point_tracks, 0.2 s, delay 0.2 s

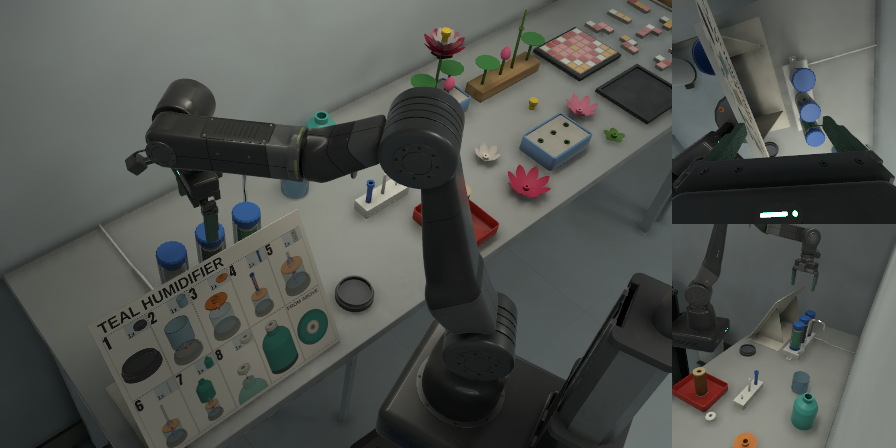R -237 -22 1236, -6 66 75, -50 -67 55, 110. Base. Camera 1251, 6 -66 -75
0: (190.7, 160.0, 1.146)
1: (212.1, 236.1, 1.201)
2: (182.7, 185.9, 1.272)
base: (0.000, 0.000, 0.000)

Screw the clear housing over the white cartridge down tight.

0: (191.7, 163.4, 1.151)
1: (213.3, 239.0, 1.206)
2: (183.6, 189.1, 1.277)
